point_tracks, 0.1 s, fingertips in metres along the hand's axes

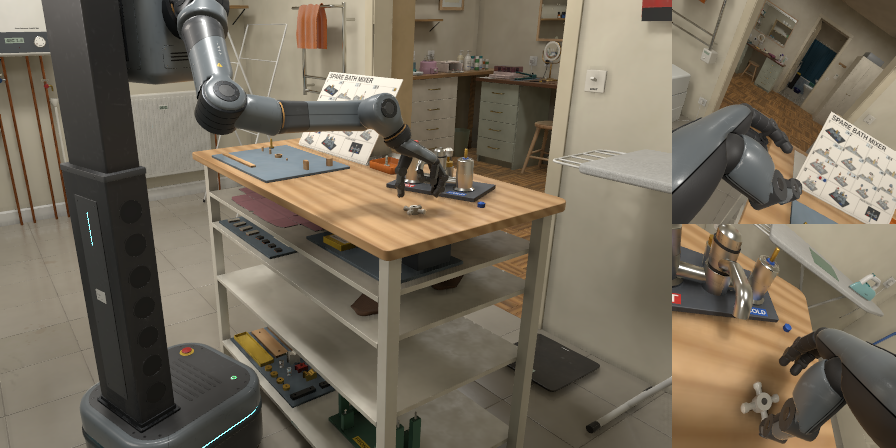R 197 -80 1351, 0 95 33, 98 -6 17, 68, tips 17 5 124, 28 90 125, 6 88 125, -13 40 65. L -419 -544 2074, 83 49 -27, -46 30 -84, 19, tips 17 -22 124, 26 -71 125, 6 -44 75, -13 -40 67. Base. Camera 1288, -1 -94 -34
0: (419.7, 139.8, 1.311)
1: (399.6, 190.4, 1.343)
2: (434.7, 188.7, 1.358)
3 thumb: (0.017, 0.005, 0.124)
4 index: (0.028, 0.090, 0.125)
5 middle: (0.006, 0.088, 0.125)
6 ring: (-0.013, 0.040, 0.065)
10: (196.6, 62.0, 2.107)
11: (218.0, 75.9, 2.057)
12: (224.6, 75.0, 2.090)
13 thumb: (0.017, -0.022, 0.124)
14 index: (0.026, -0.071, 0.125)
15 middle: (0.006, -0.044, 0.075)
16 ring: (-0.013, -0.040, 0.067)
base: (0.000, 0.000, 0.000)

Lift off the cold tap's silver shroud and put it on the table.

0: (424.1, 123.6, 1.310)
1: (404.3, 174.7, 1.341)
2: (438.6, 173.0, 1.357)
3 thumb: (0.016, 0.005, 0.124)
4 index: (0.027, 0.089, 0.125)
6 ring: (-0.013, 0.040, 0.066)
10: (196.5, 62.1, 2.107)
11: (217.9, 75.9, 2.058)
12: (224.6, 75.0, 2.090)
13 thumb: (0.017, -0.021, 0.123)
14 index: (0.026, -0.072, 0.125)
16 ring: (-0.013, -0.040, 0.066)
